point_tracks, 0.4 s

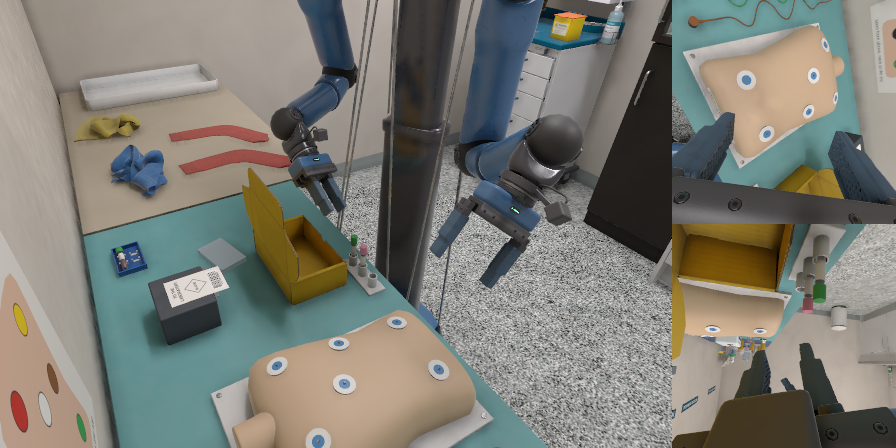R -6 -38 970, 48 85 -21, 68 -21 70, 32. L 199 61 689, -54 82 17, -83 -48 -28, 94. Base. Camera 706, 0 -81 -58
0: (306.8, 160.4, 0.995)
1: (324.0, 208.0, 0.952)
2: (340.3, 203.6, 0.988)
10: (510.5, 198.1, 0.668)
11: (435.4, 245.3, 0.673)
12: (490.3, 279.0, 0.705)
base: (0.000, 0.000, 0.000)

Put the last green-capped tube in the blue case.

0: (315.9, 171.5, 1.044)
1: (331.6, 218.8, 1.009)
2: (349.3, 211.4, 1.036)
10: (510.4, 198.2, 0.668)
11: (435.4, 245.4, 0.673)
12: (490.3, 279.2, 0.705)
